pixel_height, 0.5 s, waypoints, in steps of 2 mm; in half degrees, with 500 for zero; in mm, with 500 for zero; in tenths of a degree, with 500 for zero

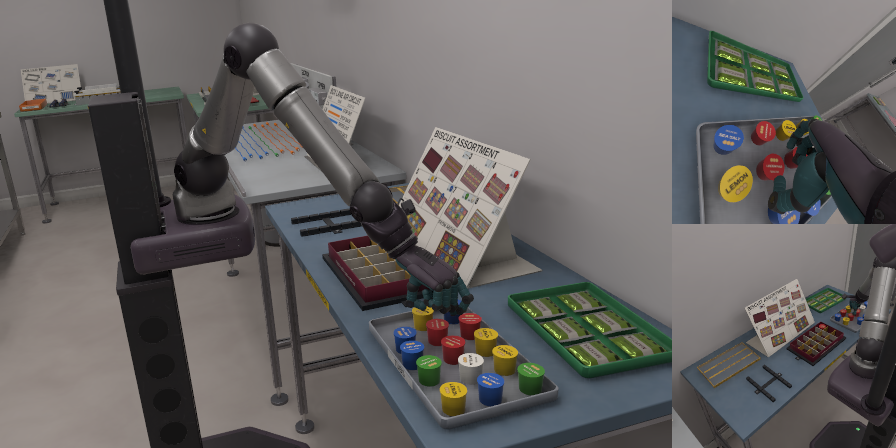R 143 550 1012, 0 100 0, 88 0 -47, 27, tips 16 18 106, 16 76 107, 6 43 74, -10 40 66, -21 39 59. Base. Camera 1460, -3 34 94, 100 7 0

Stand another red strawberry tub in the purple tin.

R437328441500501499502t500498500i500502500m500500500r500500500l500501500
